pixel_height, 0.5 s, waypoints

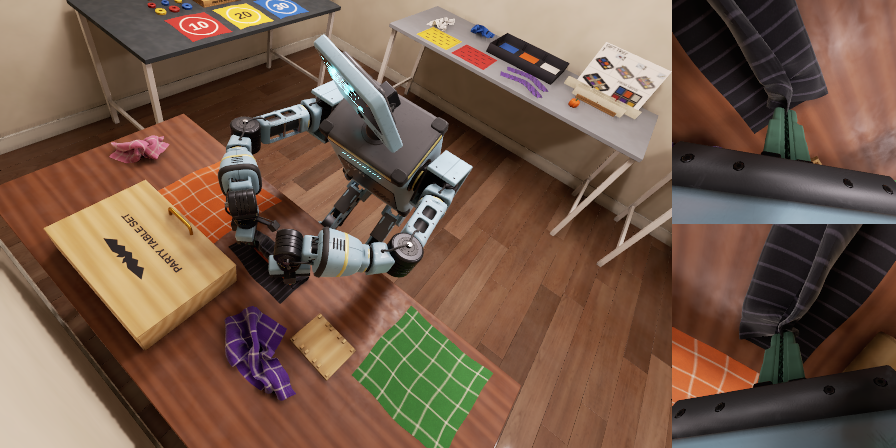R -90 949 675, 10 99 13, -2 14 -99, 2. L 43 949 547, 11 99 13, 99 -12 8, 2. Base. Camera 1005, 15 76 63, 98 -19 0

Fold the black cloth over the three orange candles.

R251239055500500500524 L290279056500500500524
